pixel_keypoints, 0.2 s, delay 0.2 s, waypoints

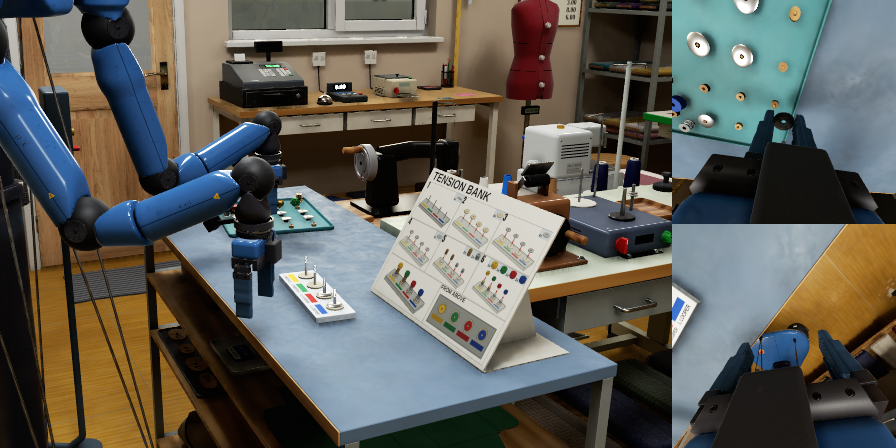R -144 136 1443, -1 96 29, -28 27 -92, 94. L -177 -42 2144, 0 95 30, 35 28 -89, 29. Base. Camera 652, 1 -96 -29

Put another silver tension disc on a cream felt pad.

R418515500 L445418448448491449443484447 B500500500
